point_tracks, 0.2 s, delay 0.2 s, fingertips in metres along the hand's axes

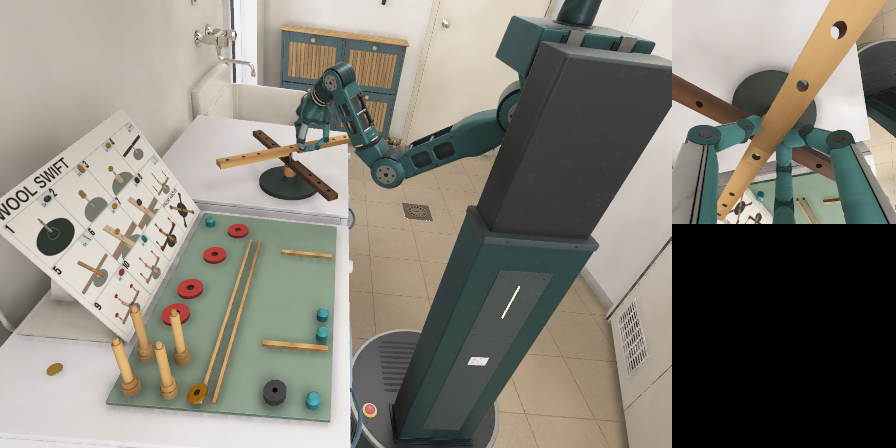R -86 -221 1143, -23 79 57, 57 58 -58, 19, tips 0 -37 152, 7 4 143, -7 4 144. Base. Camera 621, 12 -80 -58
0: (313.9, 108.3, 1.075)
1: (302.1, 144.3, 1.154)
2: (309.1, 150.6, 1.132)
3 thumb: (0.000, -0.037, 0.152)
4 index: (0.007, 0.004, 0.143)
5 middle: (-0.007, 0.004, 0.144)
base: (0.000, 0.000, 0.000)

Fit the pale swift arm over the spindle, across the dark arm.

0: (313.4, 115.8, 1.089)
1: (302.9, 152.1, 1.163)
2: (307.2, 156.0, 1.149)
3 thumb: (0.000, 0.002, 0.134)
4 index: (-0.010, -0.006, 0.130)
5 middle: (0.010, -0.005, 0.130)
